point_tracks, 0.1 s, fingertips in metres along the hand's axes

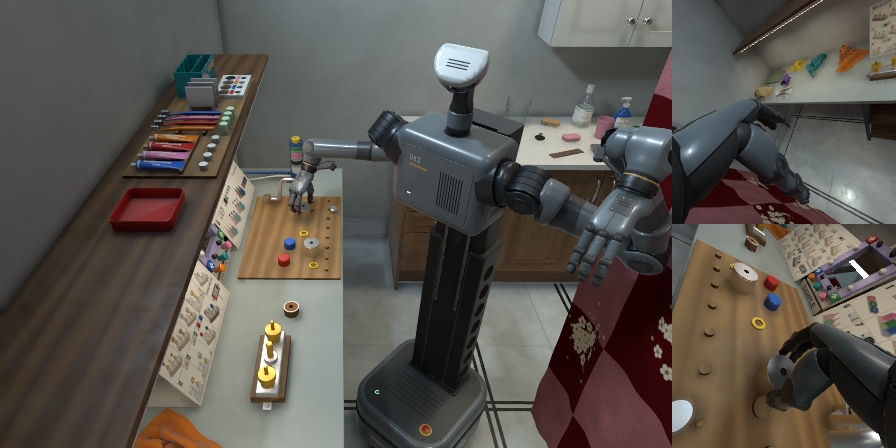R -127 -71 1945, 0 80 60, -60 48 -64, 57, tips 17 10 124, 27 85 125, 6 84 125, -13 40 67. L 485 61 948, 0 80 60, 69 -43 58, 96, tips 17 13 122, 29 -106 123, 6 -107 125, -18 -107 121. Base. Camera 1158, 0 -80 -60
0: (301.1, 178.6, 1.873)
1: (308.6, 200.5, 1.970)
2: (295.9, 209.4, 1.920)
3 thumb: (0.017, 0.010, 0.124)
4 index: (0.027, 0.085, 0.125)
5 middle: (0.006, 0.084, 0.125)
6 ring: (-0.013, 0.040, 0.067)
10: (611.0, 202.9, 0.876)
11: (601.6, 241.2, 0.981)
12: (577.4, 269.7, 0.914)
13 thumb: (0.017, 0.013, 0.122)
14 index: (0.029, -0.106, 0.123)
15 middle: (0.006, -0.107, 0.125)
16 ring: (-0.018, -0.107, 0.121)
base: (0.000, 0.000, 0.000)

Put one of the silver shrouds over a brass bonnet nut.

0: (301.4, 179.2, 1.876)
1: (308.2, 201.4, 1.970)
2: (296.7, 209.6, 1.924)
3 thumb: (0.017, 0.014, 0.124)
4 index: (0.027, 0.082, 0.125)
5 middle: (0.006, 0.082, 0.124)
10: (611.2, 202.9, 0.876)
11: (601.7, 241.3, 0.981)
12: (577.5, 269.8, 0.914)
